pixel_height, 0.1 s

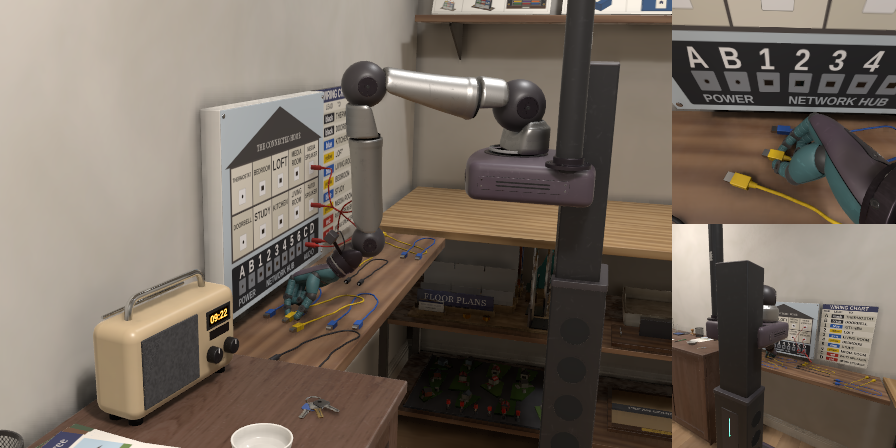R -90 609 1648, -33 82 -46, -81 0 58, 3, tips 16 33 125, 16 59 126, 7 44 68, -10 40 61, -21 39 55. Base. Camera 624, 0 24 97, 100 -1 0

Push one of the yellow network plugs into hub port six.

R292312014500500500497t500506499i501493498m500500499r500500499l500500499 B500500500
